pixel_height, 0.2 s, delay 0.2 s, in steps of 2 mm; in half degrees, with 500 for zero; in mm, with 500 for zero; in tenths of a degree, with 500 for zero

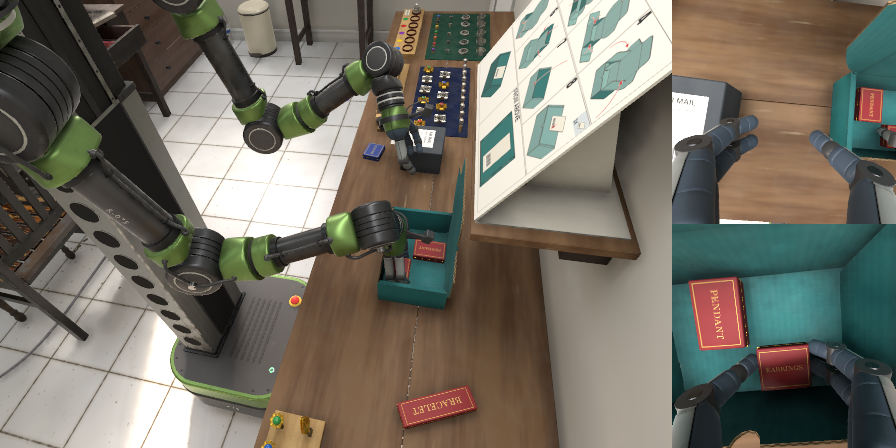R 81 757 514, 20 98 -5, -23 0 -97, 52, tips 0 -35 145, 12 34 146, -12 34 146. L 128 649 756, 36 93 -8, -23 0 -97, 56, tips 0 37 145, 12 -36 147, -12 -36 146. Base. Camera 1581, -7 76 65, 100 9 0

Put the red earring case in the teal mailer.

R402266412500500500508t500497500i500504500m500504500 L412158466500500500501t500500500i500500500m500500500 B500500500
